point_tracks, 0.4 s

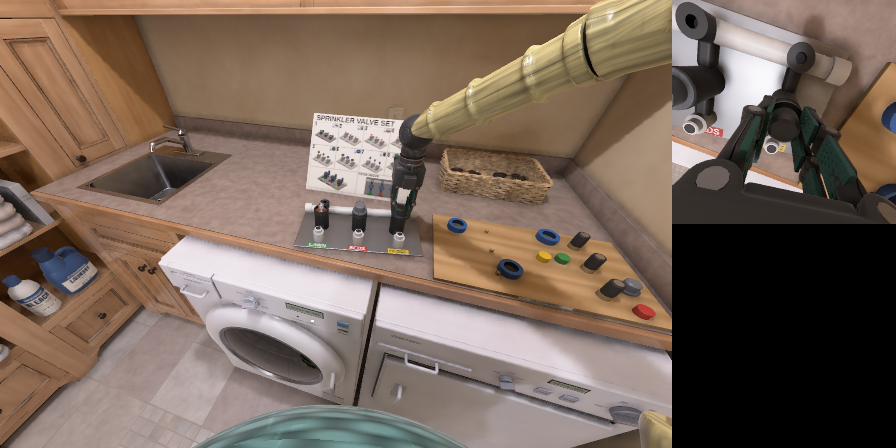R 201 -51 760, 0 77 64, 99 7 -8, 31. Base. Camera 558, 0 -76 -65
0: (407.3, 171.6, 0.683)
1: (391.7, 205.9, 0.762)
2: (408.3, 207.0, 0.758)
base: (0.000, 0.000, 0.000)

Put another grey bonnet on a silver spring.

0: (407.2, 172.0, 0.684)
1: (389.3, 206.1, 0.764)
2: (410.6, 207.5, 0.759)
